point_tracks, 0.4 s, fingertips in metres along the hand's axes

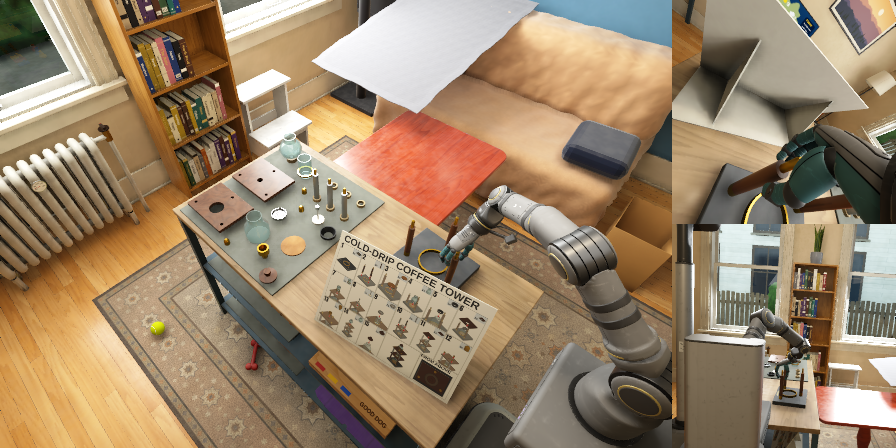R 335 101 1113, 1 65 76, -94 26 -21, 31, tips 13 17 104, 18 61 105, 3 61 105. Base. Camera 1063, -1 -66 -75
0: (463.5, 231.7, 1.022)
1: (461.4, 256.3, 1.119)
2: (445.6, 261.3, 1.108)
3 thumb: (0.013, 0.017, 0.104)
4 index: (0.018, 0.061, 0.105)
5 middle: (0.003, 0.061, 0.105)
base: (0.000, 0.000, 0.000)

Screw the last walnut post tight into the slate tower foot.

0: (463.8, 232.0, 1.024)
1: (456.6, 253.0, 1.129)
2: (451.1, 265.9, 1.099)
